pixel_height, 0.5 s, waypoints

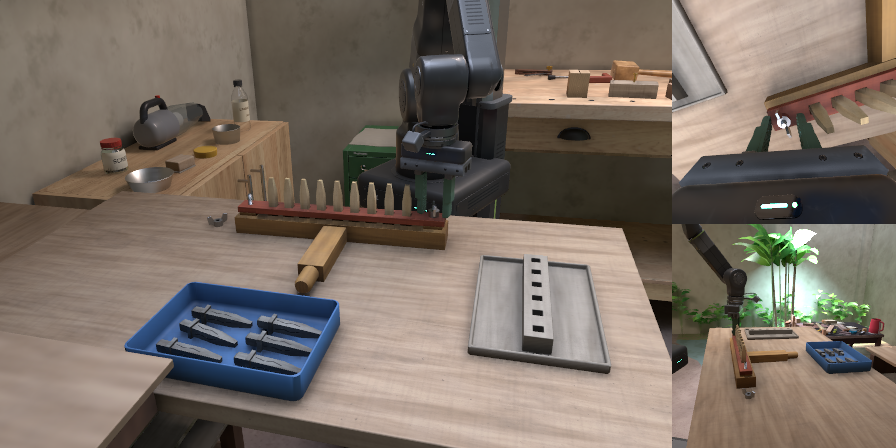R 157 401 933, 0 100 0, -87 0 49, 36. Base. Camera 469, -2 41 91, 100 4 0

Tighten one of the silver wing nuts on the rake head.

R433207067500516500464 B500500500
